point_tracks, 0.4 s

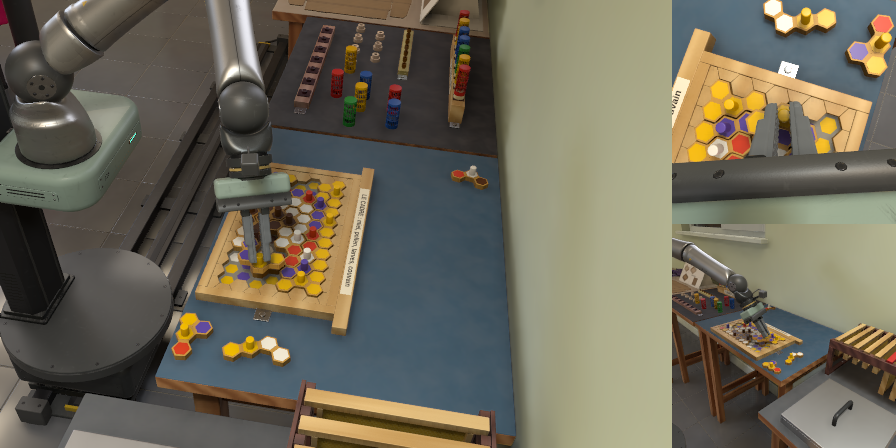R -119 46 1002, 9 98 16, -97 12 -22, 10. Base. Camera 779, 6 -74 -67
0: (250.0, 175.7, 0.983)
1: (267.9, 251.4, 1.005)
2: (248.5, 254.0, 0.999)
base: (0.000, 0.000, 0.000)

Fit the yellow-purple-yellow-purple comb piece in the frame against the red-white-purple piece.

0: (247.2, 178.5, 0.979)
1: (260.3, 255.2, 1.000)
2: (247.4, 256.6, 0.996)
